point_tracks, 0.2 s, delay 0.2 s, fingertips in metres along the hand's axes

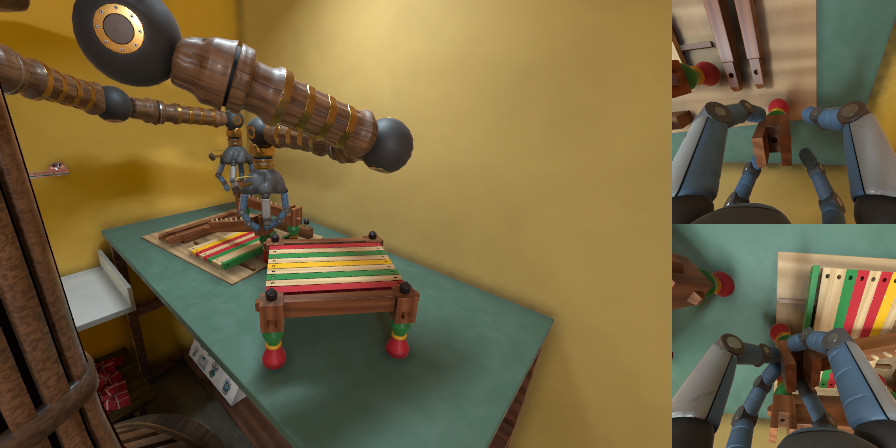R -217 2 1021, -3 93 36, -22 -36 91, 32, tips 0 -20 171, 30 -11 174, -6 32 175, -15 -3 169. L -424 -160 1422, -3 93 36, -100 -1 -6, 77, tips 0 48 179, 48 0 178, 0 -48 179, -48 0 179. Base. Camera 517, 3 -93 -37
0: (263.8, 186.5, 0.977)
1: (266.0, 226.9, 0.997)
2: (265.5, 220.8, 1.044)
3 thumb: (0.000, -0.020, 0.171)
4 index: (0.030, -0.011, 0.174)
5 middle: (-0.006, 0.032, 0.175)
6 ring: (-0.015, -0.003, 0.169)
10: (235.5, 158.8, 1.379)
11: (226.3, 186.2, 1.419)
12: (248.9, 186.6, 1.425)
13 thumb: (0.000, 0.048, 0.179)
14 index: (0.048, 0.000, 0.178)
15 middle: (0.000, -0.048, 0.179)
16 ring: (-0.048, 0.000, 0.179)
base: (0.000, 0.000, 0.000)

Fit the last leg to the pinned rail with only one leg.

0: (264.8, 185.5, 0.974)
1: (266.4, 225.1, 1.002)
2: (266.1, 220.6, 1.035)
3 thumb: (0.000, -0.019, 0.170)
4 index: (-0.002, 0.016, 0.153)
5 middle: (0.013, -0.005, 0.149)
6 ring: (-0.016, -0.001, 0.170)
10: (235.3, 158.8, 1.379)
11: (227.7, 186.2, 1.420)
12: (247.1, 186.6, 1.425)
13 thumb: (0.000, 0.039, 0.179)
14 index: (0.041, 0.000, 0.178)
15 middle: (0.000, -0.040, 0.179)
16 ring: (-0.040, 0.000, 0.179)
